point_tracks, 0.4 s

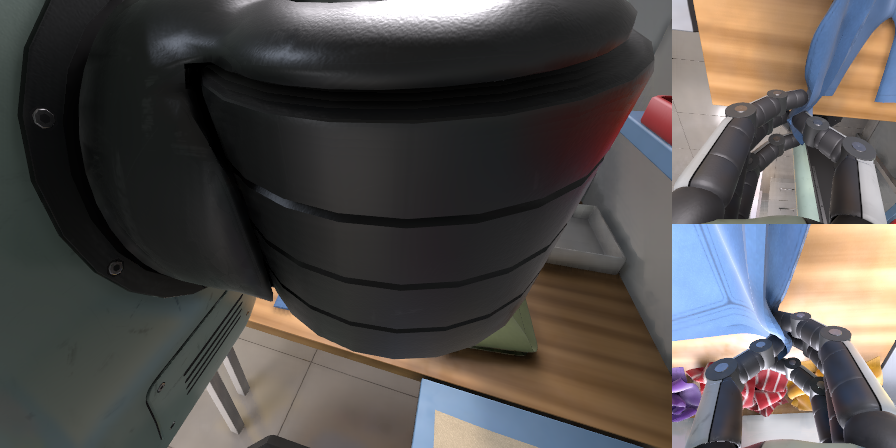R -137 -78 822, 6 76 65, -95 -16 27, 0, tips 0 -8 143, 23 -2 145, 0 10 149, -23 -13 139. L -287 21 609, 5 81 59, 95 15 -29, 0, tips 0 17 142, 23 11 141, 0 -1 146, -23 14 139. Base. Camera 482, -5 -81 -58
0: (275.6, 153.3, 0.744)
1: (287.2, 194.4, 0.819)
2: (280.5, 193.4, 0.824)
3: (0.000, -0.008, 0.143)
4: (0.023, -0.002, 0.145)
5: (0.000, 0.010, 0.149)
6: (-0.023, -0.013, 0.139)
10: (168.5, 179.9, 0.539)
11: (194.9, 234.4, 0.606)
12: (186.8, 232.8, 0.612)
13: (0.000, 0.017, 0.142)
14: (0.023, 0.011, 0.141)
15: (0.000, -0.001, 0.146)
16: (-0.023, 0.014, 0.139)
base: (0.000, 0.000, 0.000)

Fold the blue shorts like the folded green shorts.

0: (283.5, 146.4, 0.731)
1: (294.4, 189.4, 0.803)
2: (287.5, 188.5, 0.809)
3: (0.000, 0.017, 0.127)
4: (0.023, -0.014, 0.138)
5: (0.000, -0.015, 0.137)
10: (181.8, 164.2, 0.506)
11: (208.3, 223.6, 0.574)
12: (199.4, 222.1, 0.579)
13: (0.000, -0.003, 0.132)
14: (0.023, 0.015, 0.138)
15: (0.000, 0.016, 0.137)
